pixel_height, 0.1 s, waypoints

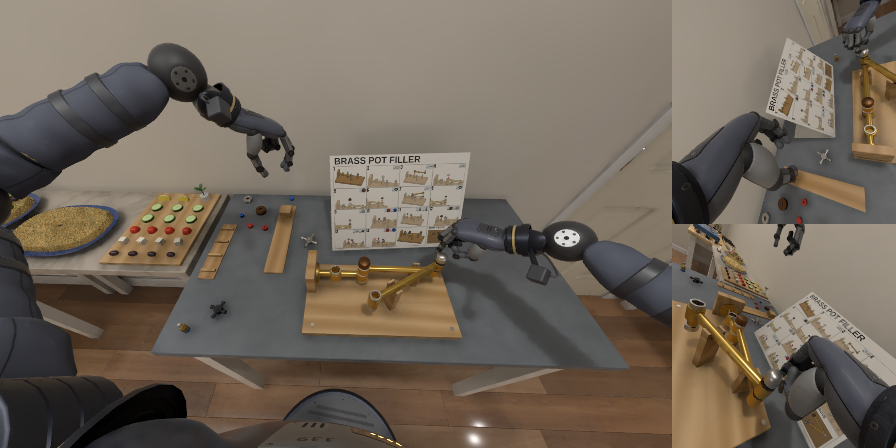R 271 463 330, -31 94 14, -72 -33 61, 0, tips 21 44 80, 16 56 127, 6 43 74, -10 40 66, -22 39 60. L -139 289 440, 1 100 0, -81 1 -58, 34, tips 15 -22 124, 24 -71 125, 6 -71 126, -10 -41 65, -21 -39 59. Base. Camera 610, 0 74 68, 100 0 0

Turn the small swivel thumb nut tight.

R451255146500501500500t500500500i502487496m500500500r500500501l500500500 L275167321500501500501t500500500i500500500m500499500r500500500l500500500 B500500500
